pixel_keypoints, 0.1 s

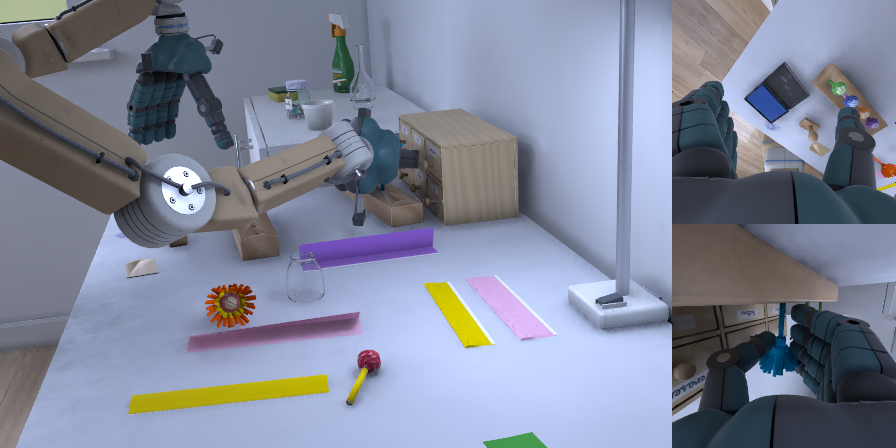R 82 -118 1540, 28 -4 96, -96 -6 28, 19, tips 0 -25 180, 43 20 184, 14 20 184, -14 20 184, -43 20 184. L -276 -166 1563, 8 96 29, 80 11 -59, 156, tips 0 97 180, 43 -93 183, 14 -93 183, -14 -93 183, -43 -93 183. Camera 428, -8 -95 -29

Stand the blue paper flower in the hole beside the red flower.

R527394499552402499534400498t500501499i500500499m500500499r500500501l500499500 L341265500
